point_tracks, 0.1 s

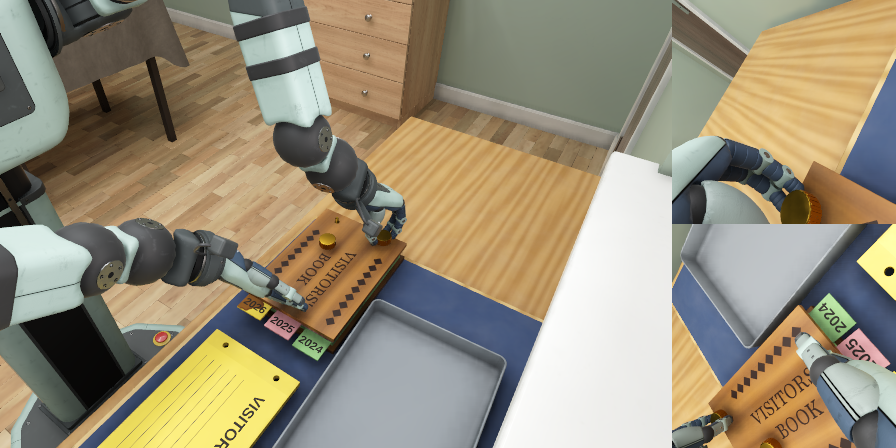R -55 34 623, 69 -47 55, 22 86 45, 25, tips 47 87 62, 22 121 81, 4 129 86, -15 121 82. L 74 19 755, -1 73 68, -78 42 -47, 20, tips 12 -24 104, 21 -57 105, 6 -56 105, -8 -34 51. Base. Camera 595, 1 -73 -68
0: (219.8, 297.5, 0.557)
1: (289.4, 233.7, 0.612)
2: (298.2, 262.1, 0.633)
3: (0.047, 0.087, 0.062)
4: (0.022, 0.121, 0.081)
5: (0.004, 0.129, 0.086)
6: (-0.015, 0.121, 0.082)
10: (387.1, 175.5, 0.674)
11: (371.4, 239.9, 0.746)
12: (389.4, 229.2, 0.764)
13: (0.012, -0.024, 0.104)
14: (0.021, -0.057, 0.105)
15: (0.006, -0.056, 0.105)
16: (-0.008, -0.034, 0.051)
base: (0.000, 0.000, 0.000)

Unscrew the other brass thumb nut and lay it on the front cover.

0: (219.9, 299.5, 0.559)
1: (289.0, 235.3, 0.614)
2: (298.0, 264.7, 0.636)
4: (0.022, 0.122, 0.080)
5: (0.000, 0.133, 0.081)
10: (387.4, 176.2, 0.672)
11: (378.1, 240.1, 0.745)
12: (383.1, 230.0, 0.763)
13: (0.013, -0.033, 0.102)
14: (0.019, -0.051, 0.104)
15: (0.005, -0.052, 0.104)
16: (-0.008, -0.034, 0.049)
